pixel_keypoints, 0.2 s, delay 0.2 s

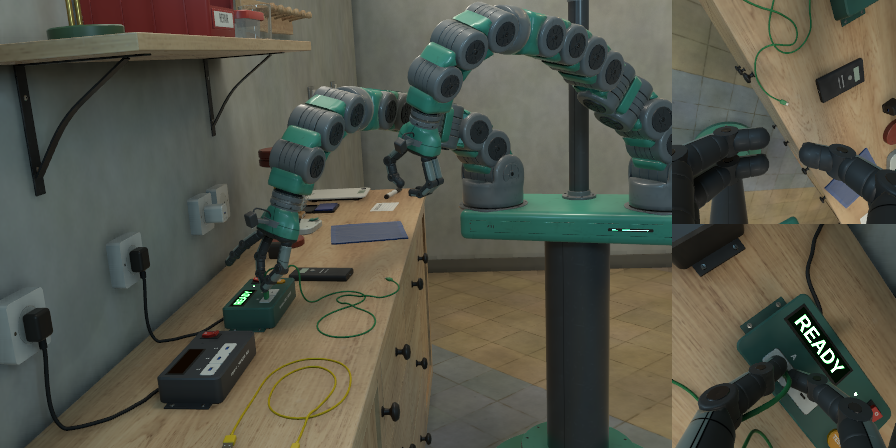R -137 110 1379, -27 95 12, -71 -29 65, 41, tips 0 -6 148, 12 96 134, -12 8 145. L 145 -67 1475, -17 87 46, -74 -43 52, 22, tips 0 20 130, 12 -19 130, -12 -19 131. Camera 1279, -8 -97 -22

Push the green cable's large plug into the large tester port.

R444496501444597493412573508t500472502i500500500m500512498 L583369500563445499577455501t500500500i500500500m500501500
